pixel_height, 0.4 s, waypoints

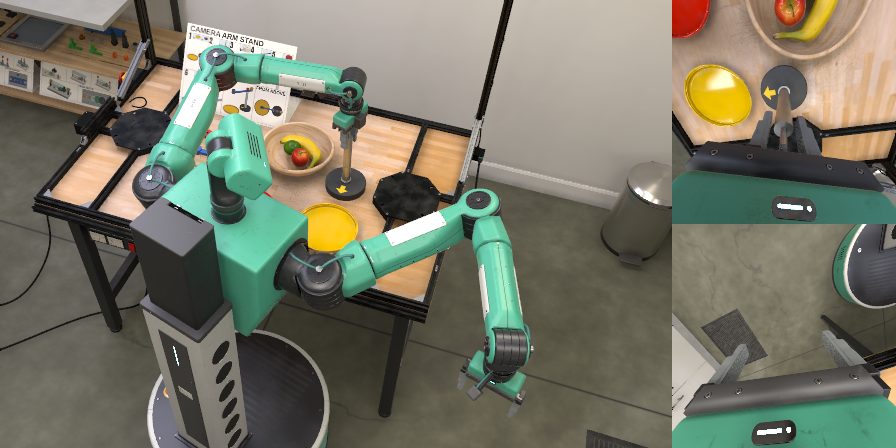R 381 1399 730, 0 100 0, -84 0 55, 110. L 87 1391 1548, 0 100 0, 60 0 80, 34. Base. Camera 1584, 3 75 66, 100 -4 0

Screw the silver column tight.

R485396185500500500500 L348140193500501500466 B500500500
